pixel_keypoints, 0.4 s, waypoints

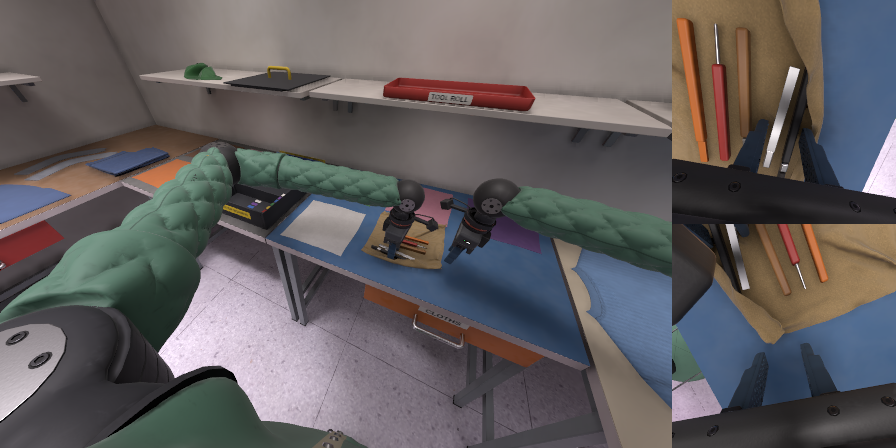R 336 87 651, -11 70 71, 56 -54 62, 38. L 186 86 721, 1 76 65, -54 55 -63, 37. Base. Camera 1317, 0 -76 -66

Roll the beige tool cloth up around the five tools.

R636501499 L563498502553548502560531502 B500500500
